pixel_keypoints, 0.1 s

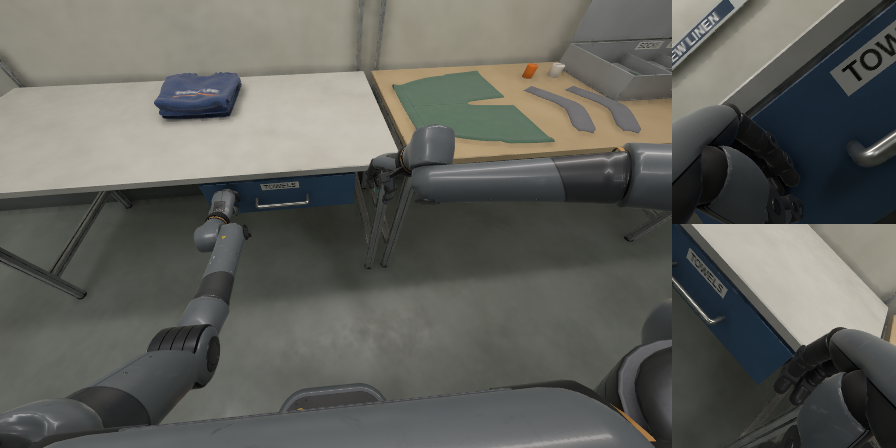R 115 -87 656, 0 61 79, -38 -73 56, 44, tips 17 16 124, 26 77 124, 6 77 124, -15 77 121. L -349 -71 883, -7 -3 100, 9 100 3, 8, tips 16 -34 124, 25 -59 124, 6 -58 124, -14 -60 121. Base. Head -5 52. Camera 1369, 0 -62 -79

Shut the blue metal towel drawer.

R550392501551466492535434510t500487500i501513500m500513500r499513500 L387466496401481497399458496t500513500i501487501m500479501r499490500 B500500500
